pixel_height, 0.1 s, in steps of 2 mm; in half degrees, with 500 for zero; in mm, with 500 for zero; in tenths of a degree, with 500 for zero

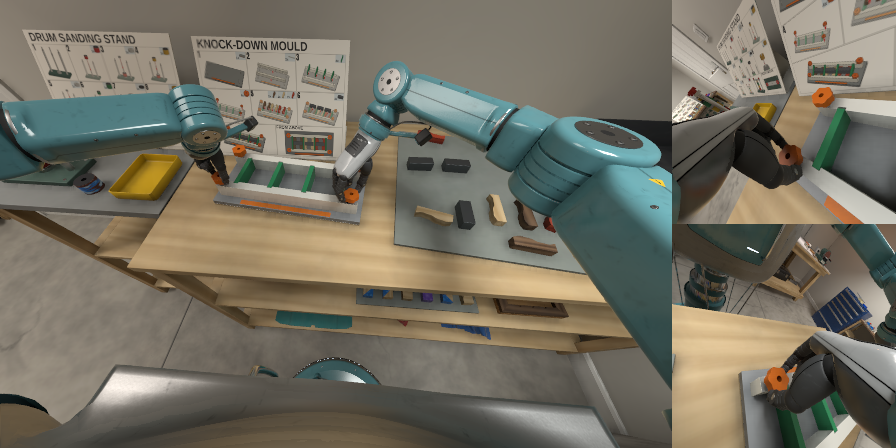R 35 390 357, 1 100 1, -82 1 -57, 16, tips 14 26 124, 15 69 125, 7 43 72. L -291 390 413, -1 100 -1, 80 0 -60, 16, tips 16 -25 124, 15 -69 125, 7 -44 72. Base. Camera 1290, 0 82 57, 100 0 0

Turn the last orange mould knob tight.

R350192450500553501484t505534487i506466486m500500497 L218175450500553499485t501472491i504526491m500500497 B500500500
